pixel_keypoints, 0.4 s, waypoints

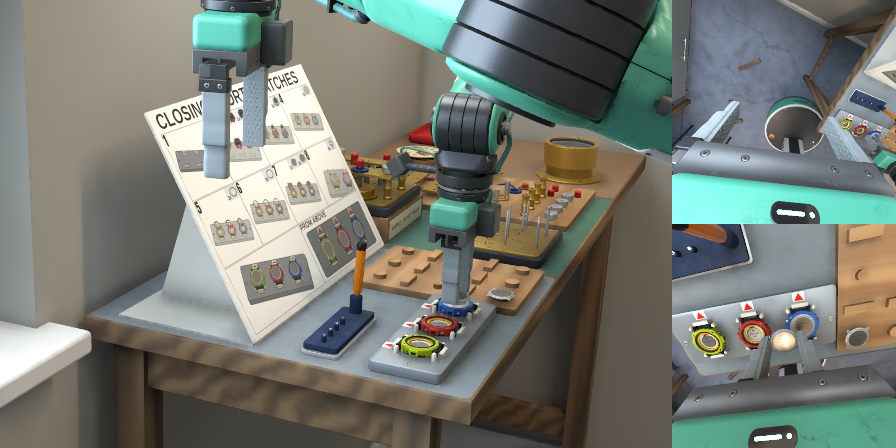R 149 80 1384, -4 95 31, 40 -27 88, 34. L -88 -67 982, -4 95 30, 19 -29 94, 110. Base. Camera 545, 4 -95 -30

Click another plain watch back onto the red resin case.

R610477476596629478609608475 L402178500419360500379410500 B501500500
